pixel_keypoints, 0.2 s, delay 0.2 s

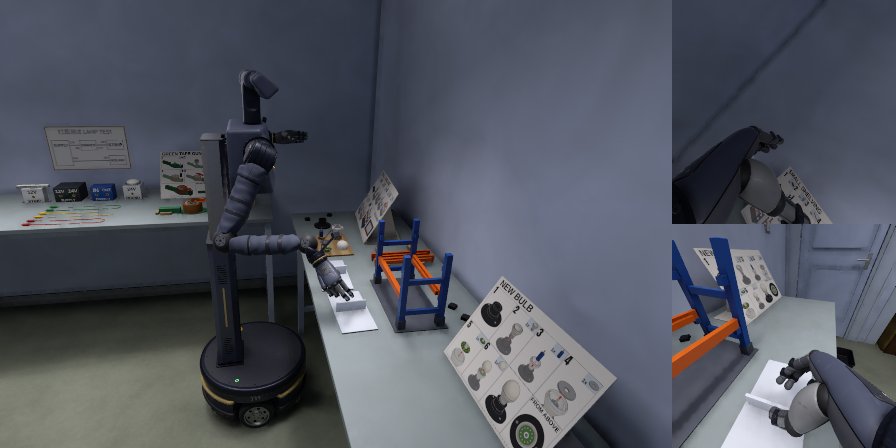R 40 241 1437, 54 72 44, 23 38 -90, 32, tips 15 24 125, 24 70 126, 6 71 125, -10 40 66, -22 39 60. L -197 -473 2207, 88 25 -40, -47 41 -78, 96, tips 15 12 123, 21 -106 124, 4 -106 125, -13 -107 122, -28 -104 102. Base. Camera 855, 3 -92 -38

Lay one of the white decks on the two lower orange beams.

R494573506510603503513611509t500505499i499497499m500498499r500500500l500500500 L445364500 B500500500
